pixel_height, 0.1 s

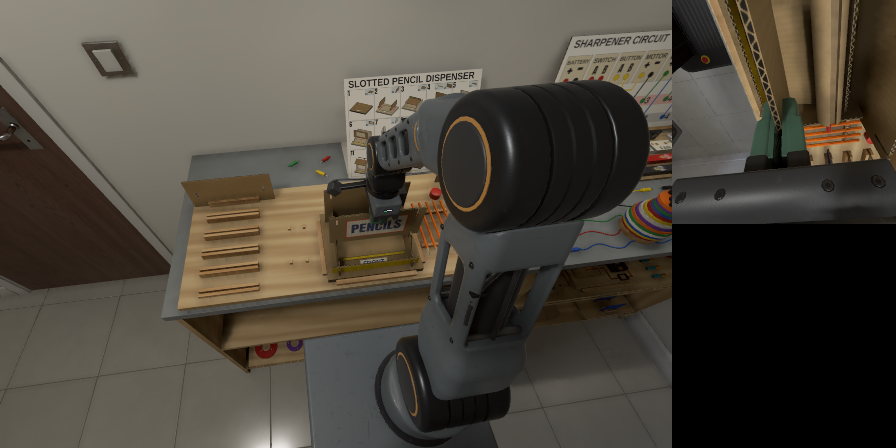R 96 565 416, 0 100 1, -14 -1 99, 3. Base. Head -8 55. Camera 753, 0 82 57, 100 0 0

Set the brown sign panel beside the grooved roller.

R377217182500500500497 B500500500 E500500
